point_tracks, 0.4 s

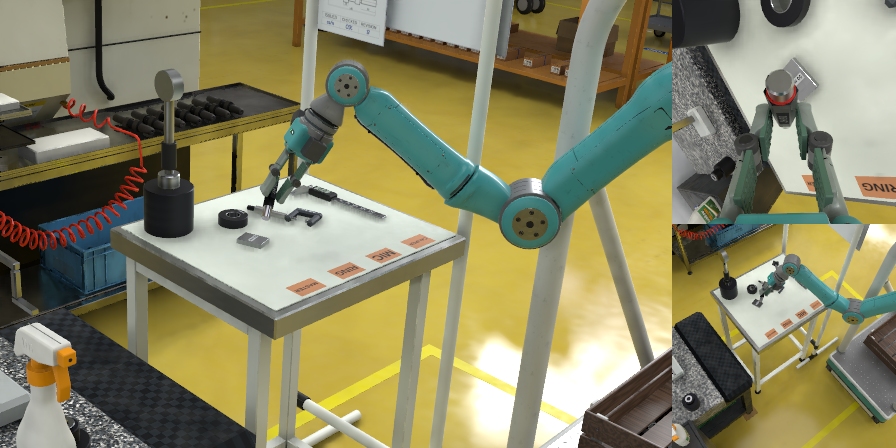R -110 -61 1763, -56 79 25, 78 40 49, 21. Camera 751, 7 -92 -39
0: (310.9, 135.0, 1.733)
1: (264.9, 184.7, 1.753)
2: (283.2, 194.0, 1.773)

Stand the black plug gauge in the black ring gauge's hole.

0: (302.4, 138.1, 1.737)
1: (257.6, 181.0, 1.783)
2: (265.3, 182.6, 1.799)
